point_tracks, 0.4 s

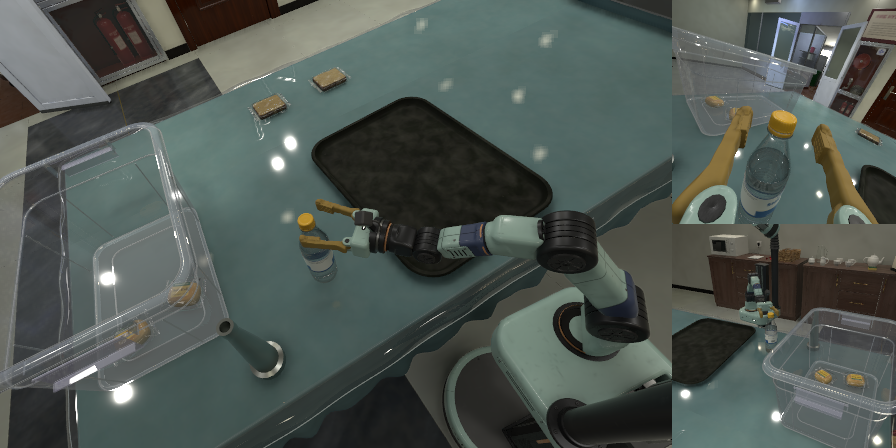R -41 -2 667, -94 -18 30, 32 -80 50, 75. Camera 756, -14 -57 -81
0: (372.3, 233.5, 0.632)
1: (305.9, 241.7, 0.644)
2: (322.4, 203.7, 0.691)

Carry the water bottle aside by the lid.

0: (362.8, 231.3, 0.636)
1: (297.0, 239.5, 0.648)
2: (314.0, 202.0, 0.695)
